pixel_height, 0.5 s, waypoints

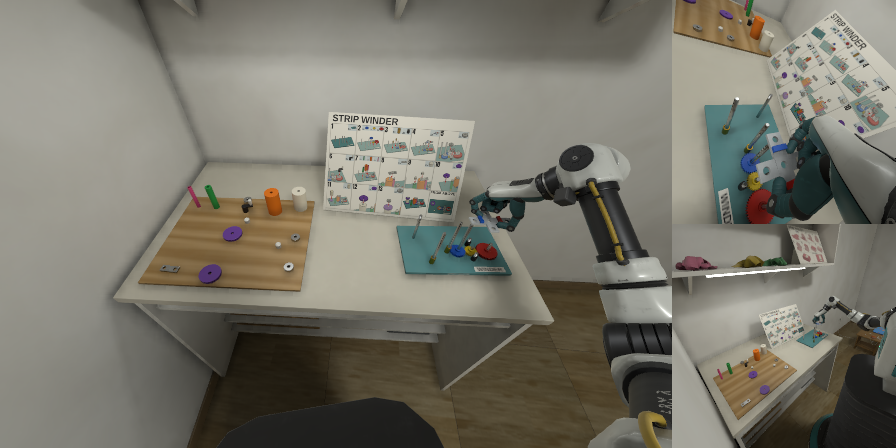R 379 466 450, -7 99 -7, -72 0 70, 21, tips 16 21 107, 17 70 108, 6 45 63, -11 43 56, -22 42 51. Base. Head -8 43. Camera 598, 0 72 69, 100 0 0

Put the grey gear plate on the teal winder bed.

R479234085500500500485t500504499i501493498m500500500r500500500l500500500 B500500500
